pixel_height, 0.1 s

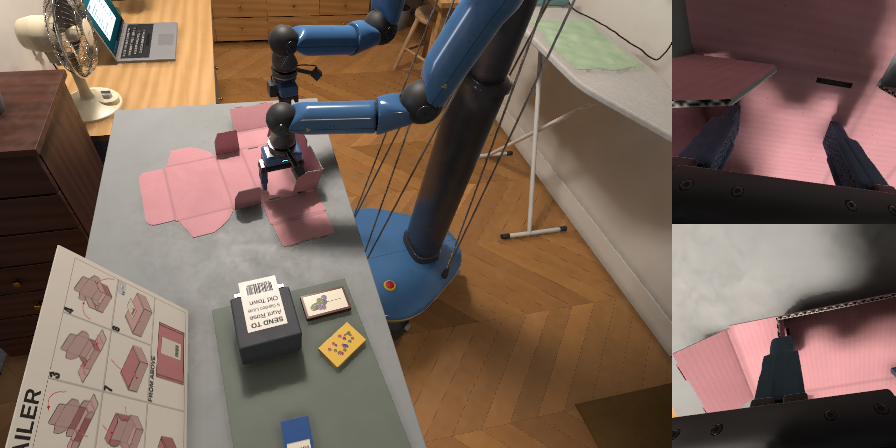R -97 741 1033, -1 100 0, 37 0 -93, 0. L -96 816 847, -5 99 12, -93 0 -37, 85. Base. Camera 833, 5 76 65, 100 -7 0

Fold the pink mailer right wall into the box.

R277113097499500499515 L281183002501501500501 B500500500
